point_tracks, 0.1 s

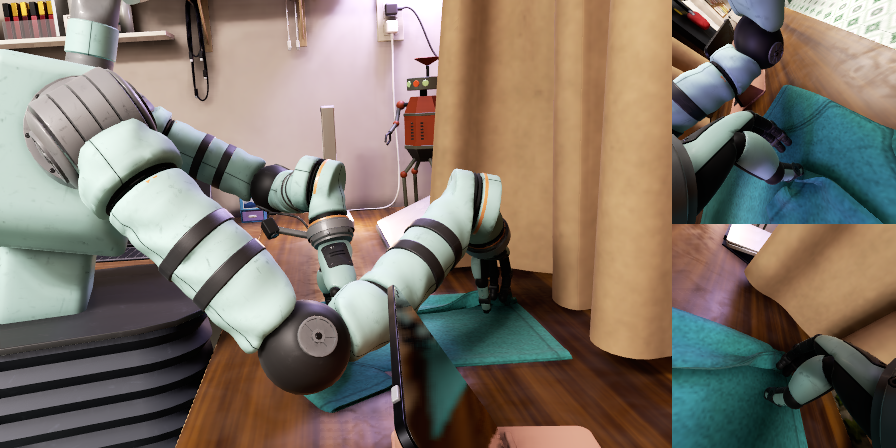R 231 111 832, 10 95 29, 57 -29 77, 28, tips 13 19 105, 18 60 105, 3 60 105. L 4 140 754, 6 95 29, -31 -26 91, 27, tips 12 -19 105, 18 -59 105, 3 -60 106. Base. Camera 1074, -6 -98 -21
0: (488.7, 221.0, 0.798)
1: (484.9, 304.8, 0.814)
2: (496.3, 292.0, 0.850)
3: (0.013, 0.019, 0.105)
4: (0.018, 0.060, 0.105)
5: (0.003, 0.060, 0.105)
10: (332.9, 243.2, 0.719)
11: (332.7, 320.2, 0.776)
12: (343.9, 335.5, 0.732)
13: (0.012, -0.019, 0.105)
14: (0.018, -0.059, 0.105)
15: (0.003, -0.060, 0.106)
base: (0.000, 0.000, 0.000)

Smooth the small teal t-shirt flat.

0: (487.4, 218.7, 0.795)
1: (483.8, 303.4, 0.808)
2: (497.6, 291.4, 0.844)
5: (0.003, 0.059, 0.105)
10: (333.2, 240.9, 0.714)
11: (332.9, 319.9, 0.768)
12: (344.1, 334.5, 0.724)
